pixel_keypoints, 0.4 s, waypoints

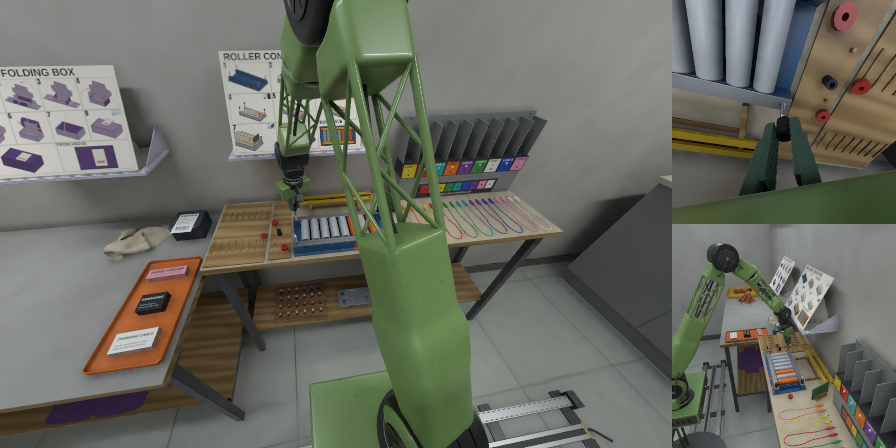R -162 -60 876, -11 64 76, -79 41 -46, 16. Base. Camera 627, 0 -75 -66

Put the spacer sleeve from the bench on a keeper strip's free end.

R458446512461478508456482514 B500500500
